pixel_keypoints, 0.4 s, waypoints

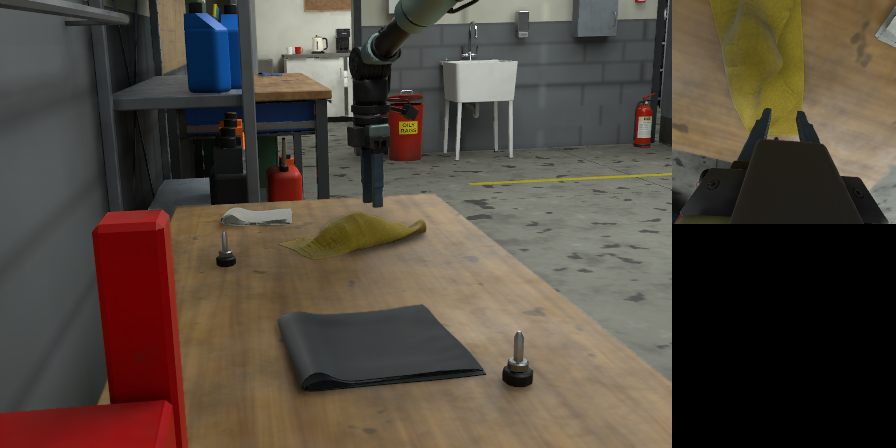R 67 -47 1377, 3 97 23, -34 -21 92, 36. Camera 1104, -3 -97 -24

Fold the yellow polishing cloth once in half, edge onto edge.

R529371501542471506518466495
